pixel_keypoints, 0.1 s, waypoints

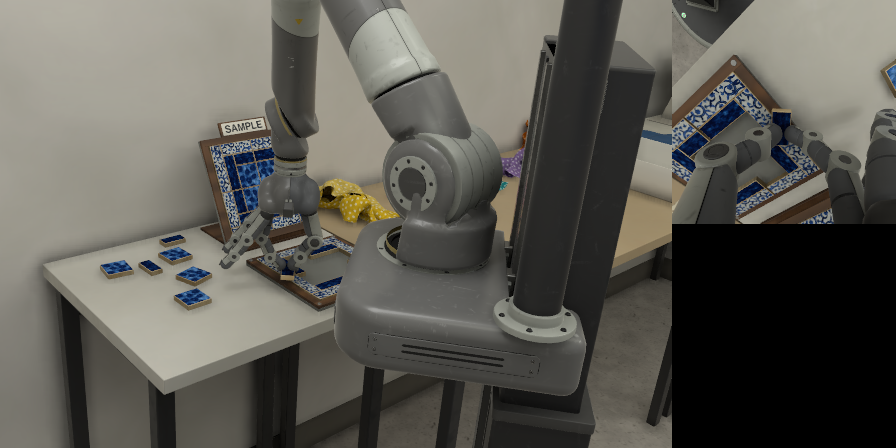R -94 67 1437, -6 92 38, -100 -6 -1, 2, tips 0 -14 176, 30 110 169, 0 11 178, -30 115 166. Base. Camera 1482, 6 -92 -39

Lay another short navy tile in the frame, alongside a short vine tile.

R458462503460551504451551502t500504498i500505496m500494498r500500500 B500500500
